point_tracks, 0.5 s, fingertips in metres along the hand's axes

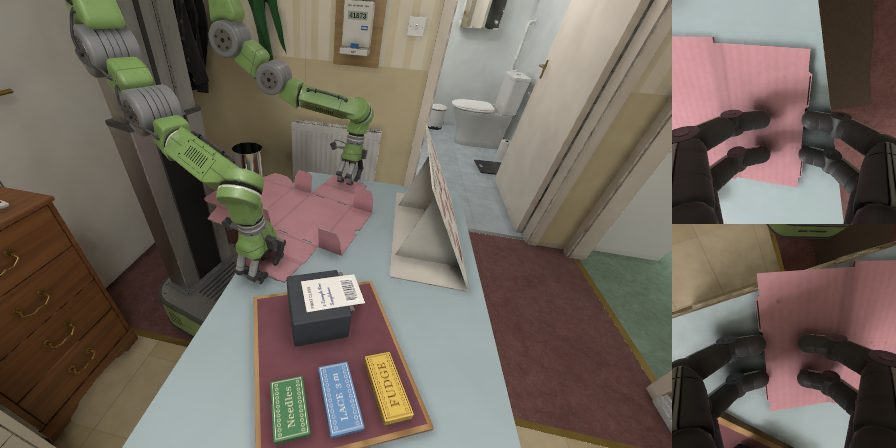R -177 110 749, 1 70 72, 45 -65 62, 26, tips 18 -22 131, 18 20 131, -18 20 130, -18 -22 131. L 46 -153 1114, -13 87 47, 43 -38 82, 26, tips 18 22 131, 18 -20 131, -18 -20 131, -18 22 131. Base. Camera 553, 6 -79 -61
0: (254.3, 234.9, 0.663)
1: (258.7, 273.7, 0.735)
2: (269.6, 260.2, 0.763)
3 thumb: (0.018, -0.022, 0.131)
4 index: (0.018, 0.020, 0.131)
5 middle: (-0.018, 0.020, 0.130)
6 ring: (-0.018, -0.022, 0.131)
10: (352.6, 150.2, 1.058)
11: (349.7, 180.3, 1.133)
12: (344.9, 183.6, 1.096)
13 thumb: (0.018, 0.022, 0.131)
14 index: (0.018, -0.020, 0.131)
15 middle: (-0.018, -0.020, 0.131)
16 ring: (-0.018, 0.022, 0.131)
base: (0.000, 0.000, 0.000)

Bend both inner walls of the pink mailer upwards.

0: (259.3, 222.5, 0.667)
1: (261.1, 264.0, 0.731)
2: (269.0, 255.8, 0.754)
3 thumb: (0.018, -0.019, 0.131)
4 index: (0.018, 0.020, 0.130)
6 ring: (-0.018, -0.019, 0.130)
10: (350.5, 147.1, 1.030)
11: (348.6, 176.8, 1.111)
12: (345.1, 180.1, 1.087)
13 thumb: (0.018, 0.018, 0.130)
14 index: (0.018, -0.020, 0.130)
16 ring: (-0.018, 0.019, 0.130)
